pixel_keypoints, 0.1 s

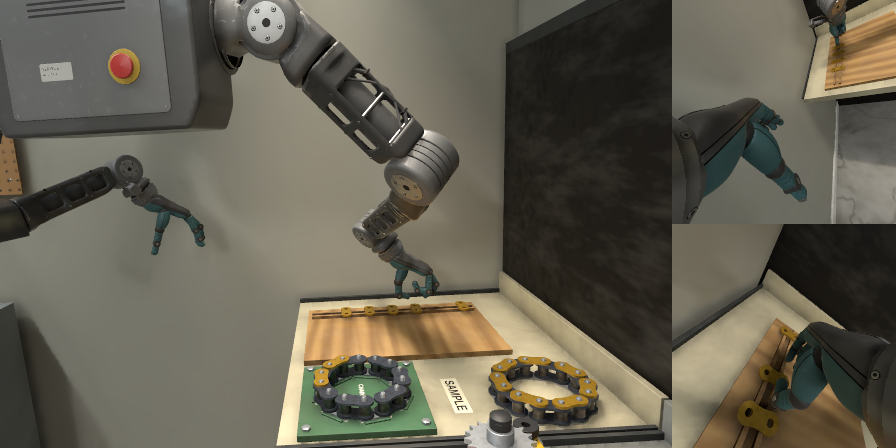R 204 192 1161, 7 98 18, 100 -7 0, 18, tips 17 24 106, 17 70 108, 6 44 74, -10 40 66. L -397 56 1161, 6 98 18, -79 15 -59, 96, tips 15 12 123, 21 -106 124, 4 -106 125, -13 -107 122. Base. Camera 456, -5 -98 -18

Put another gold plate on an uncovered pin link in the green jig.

R577548501574616501586616501t500499500i500500500m500500500r500500500 L337461500t500500500i500500500m500500500r500500500 B500500500
